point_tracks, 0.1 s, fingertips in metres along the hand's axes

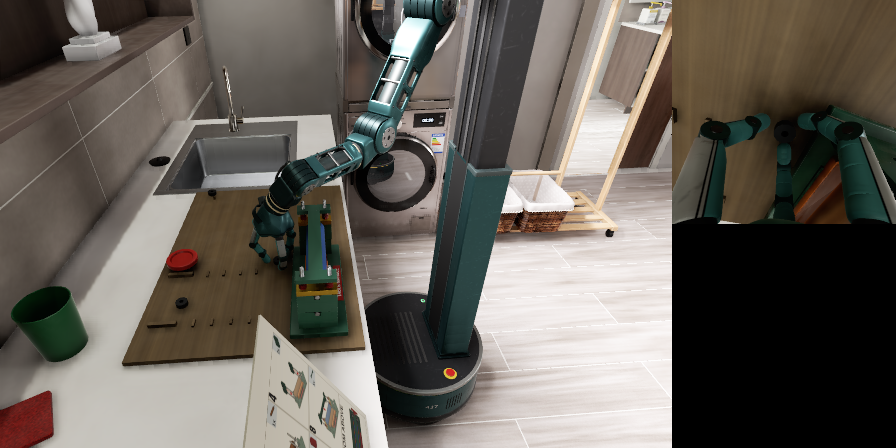R -147 87 1029, 2 83 56, 99 5 -10, 38, tips 0 -28 153, 24 14 153, -23 13 152. Base. Camera 672, -2 -83 -56
0: (272.0, 217.9, 0.961)
1: (265.7, 256.9, 1.032)
2: (288.3, 258.2, 1.026)
3 thumb: (0.000, -0.028, 0.153)
4 index: (0.024, 0.014, 0.153)
5 middle: (-0.023, 0.013, 0.152)
base: (0.000, 0.000, 0.000)

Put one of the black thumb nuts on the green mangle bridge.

0: (272.4, 218.0, 0.962)
1: (265.6, 257.0, 1.032)
2: (288.5, 258.4, 1.026)
5 middle: (-0.023, 0.014, 0.152)
